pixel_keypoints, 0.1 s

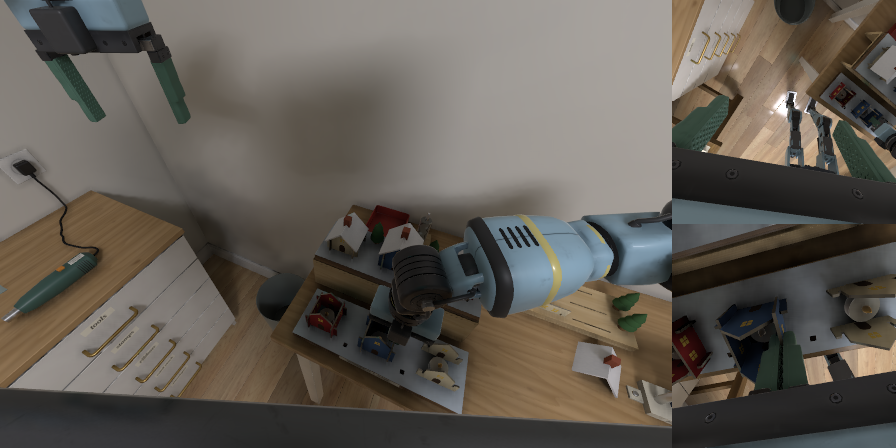R 117 219 522, 0 69 72, 91 31 -29, 2. L -266 -150 356, 0 69 73, 100 3 -3, 110. Base. Camera 1415, 0 -69 -72

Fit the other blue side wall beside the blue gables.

R569625509554665506562670509 L237155500 B500500500
